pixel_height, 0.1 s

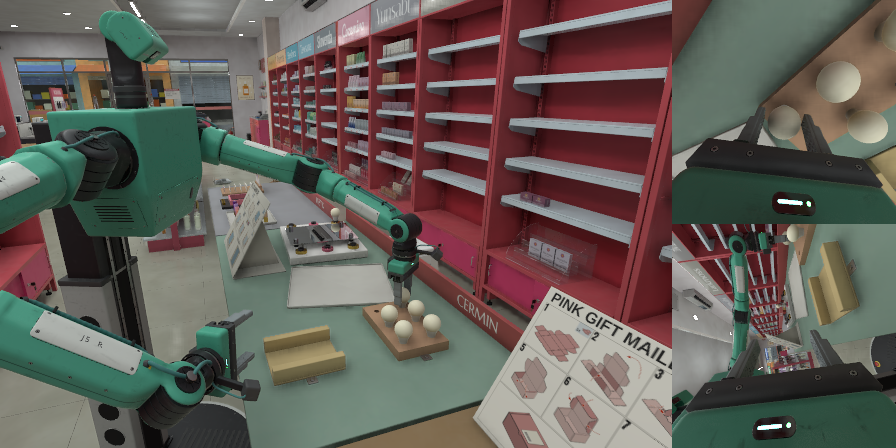R -179 435 671, 30 16 94, -1 99 -16, 74. L 183 559 1051, 0 100 0, -55 0 -84, 55. Base. Camera 618, -1 30 95, 100 2 0

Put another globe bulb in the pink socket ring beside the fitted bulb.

R245335182 L402295059500500500495 B500500500
